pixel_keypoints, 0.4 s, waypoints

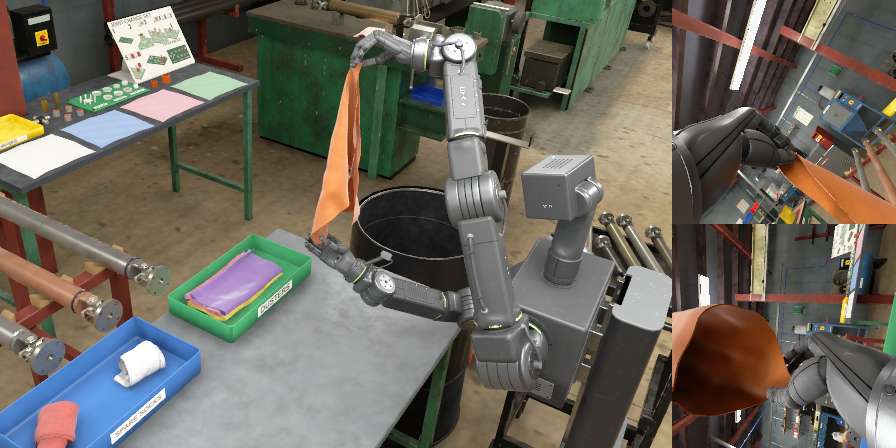R -41 25 1577, -57 -44 -70, -52 -47 71, 26, tips 13 20 104, 18 58 105, 3 58 105, -11 58 102, -24 59 92. L 42 -322 1348, -82 47 33, 53 84 13, 0, tips 13 -36 105, 18 -45 106, 4 -40 106, -11 -38 102, -23 -40 91. Base. Camera 2010, 6 -85 -53

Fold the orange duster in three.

R510545500486520503478510497t500506500i500492500m500492500r500491500l500492500 L571210500522266500517253500t501480492i499512495m500507496
